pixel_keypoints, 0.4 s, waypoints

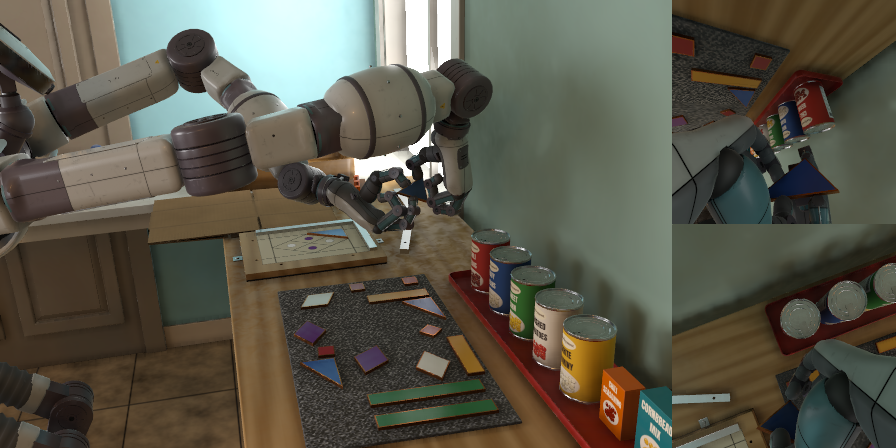R 168 -64 1413, -54 35 77, 48 88 -6, 25, tips 26 27 134, 26 88 136, 9 55 79. L 149 -65 1377, 76 -39 -52, -32 -92 22, 4, tips 24 -36 133, 27 -75 135, 8 -47 84. Camera 641, -6 -93 -35

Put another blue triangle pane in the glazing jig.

R624414500577434500590467500t499497500i499505500m500499504 L527485500574442500578455501t502488495i502513494m500500500
